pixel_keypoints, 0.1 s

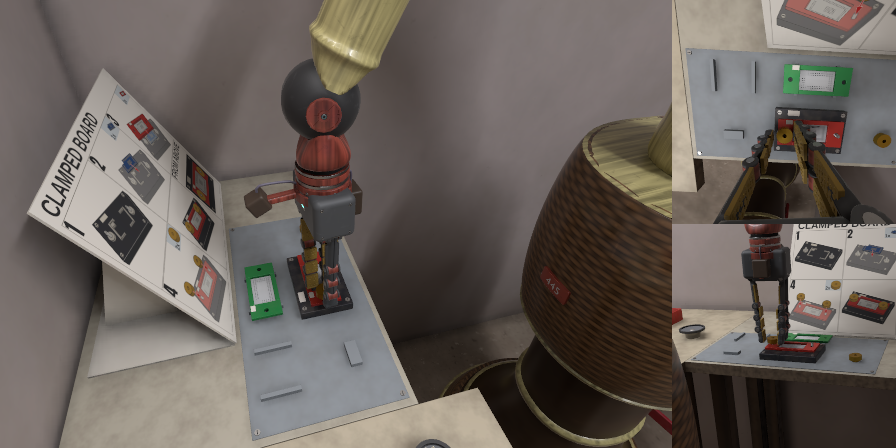R -16 88 596, 0 78 62, -36 -58 73, 33. Camera 492, 0 -78 -63

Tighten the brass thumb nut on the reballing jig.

R486493500500603508476574494
